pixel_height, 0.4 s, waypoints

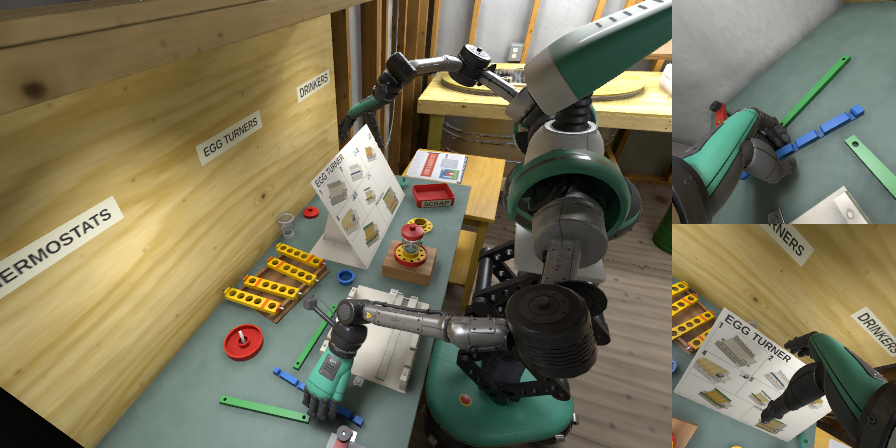R 46 405 930, 0 100 0, -92 0 40, 96, tips 15 -12 123, 21 106 124, 4 106 125, -13 107 122, -28 104 102. L -82 738 368, -9 99 7, 53 -1 85, 26, tips 15 -26 124, 21 -67 125, 4 -67 125, -12 -68 122, -28 -70 109. Base. Camera 754, -4 60 80, 100 7 0

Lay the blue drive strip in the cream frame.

R360141349 L320395016500500500487t500494500i500507500m500509500r500509500l500509500 B500500500
